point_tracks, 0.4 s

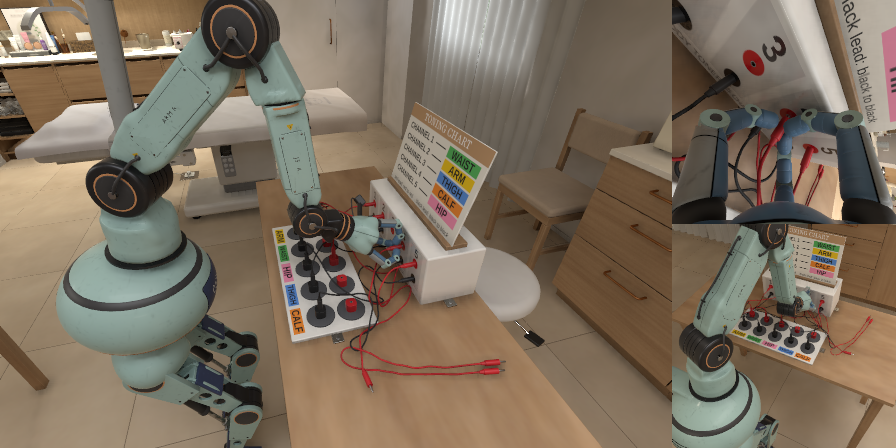R 151 53 832, 84 28 46, 46 9 -89, 12, tips 0 -16 132, 7 5 125, -15 9 132. Base. Camera 612, -2 -82 -57
0: (357.1, 231.6, 0.776)
1: (393.4, 244.1, 0.846)
2: (401.4, 245.9, 0.818)
3: (0.000, -0.016, 0.132)
4: (0.007, 0.005, 0.125)
5: (-0.015, 0.009, 0.132)
base: (0.000, 0.000, 0.000)

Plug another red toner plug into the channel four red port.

0: (349.1, 233.7, 0.773)
1: (386.9, 246.5, 0.839)
2: (392.7, 248.0, 0.818)
3: (0.000, -0.007, 0.132)
4: (0.008, 0.004, 0.132)
5: (-0.009, 0.005, 0.132)
